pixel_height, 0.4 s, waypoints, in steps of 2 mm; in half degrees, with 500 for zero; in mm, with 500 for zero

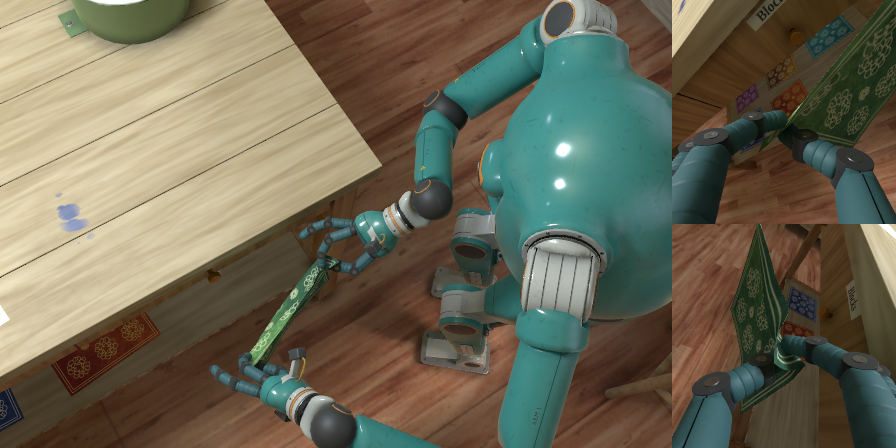R 74 1314 458, -77 54 -33, -61 -49 62, 22, tips 0 -3 142, 12 5 142, -12 66 146. L -59 1315 267, -59 60 54, 78 61 17, 21, tips 0 3 142, 12 -5 144, -12 -66 146. Camera 2124, 6 92 38, 100 -7 0

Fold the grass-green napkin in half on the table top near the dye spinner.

R326262404500500500485t500504498i500489493m500500500 L250363404500500499497t500499500i500504499m500501501
